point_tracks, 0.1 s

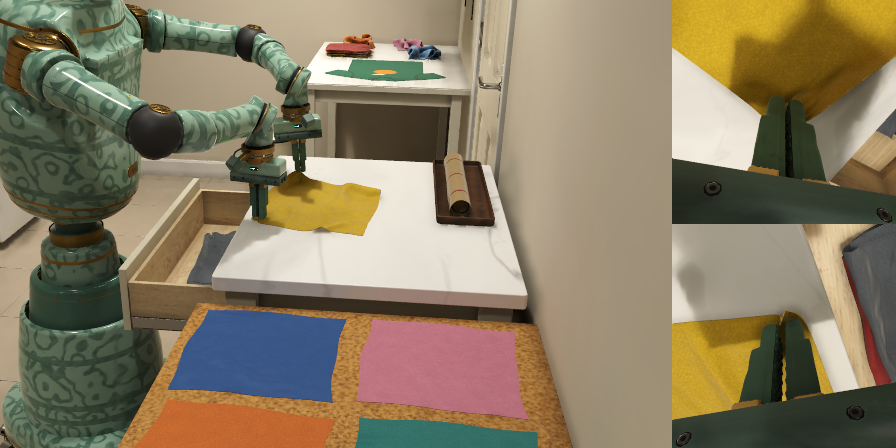R -165 -25 1646, -2 92 38, -96 -12 25, 5. L -87 -139 1846, 6 92 38, -99 11 -13, 2. Base. Camera 1461, 2 -92 -38
0: (257.2, 158.2, 1.600)
1: (263.9, 212.1, 1.643)
2: (253.0, 210.7, 1.649)
10: (295.4, 117.0, 1.800)
11: (294.7, 165.9, 1.844)
12: (303.7, 165.0, 1.847)
base: (0.000, 0.000, 0.000)

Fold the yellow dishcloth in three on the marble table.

0: (257.1, 154.2, 1.597)
1: (262.8, 208.2, 1.640)
2: (254.1, 207.1, 1.645)
10: (295.4, 117.0, 1.800)
11: (294.2, 166.0, 1.844)
12: (304.2, 164.9, 1.847)
